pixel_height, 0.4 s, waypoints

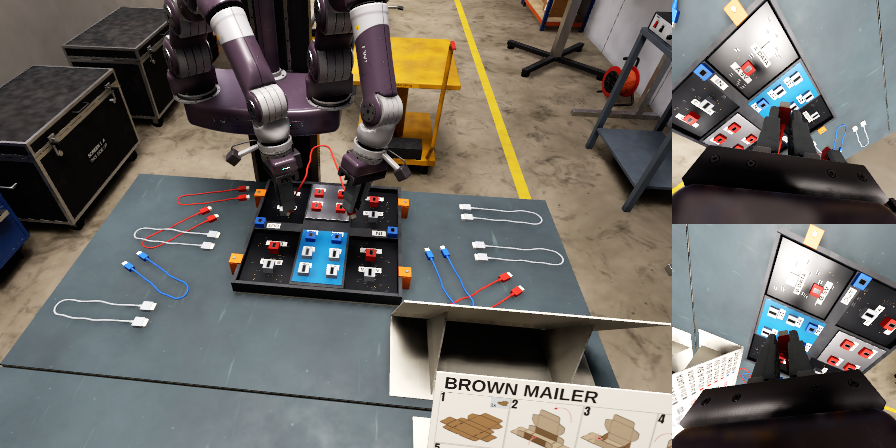R -109 608 707, 10 99 -13, -43 16 89, 17. L 38 610 705, -22 97 -10, -77 -23 -60, 17. Base. Camera 837, 0 69 72, 100 0 0

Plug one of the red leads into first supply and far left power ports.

R318184239516515459492 L361195237529463522483 B500500500
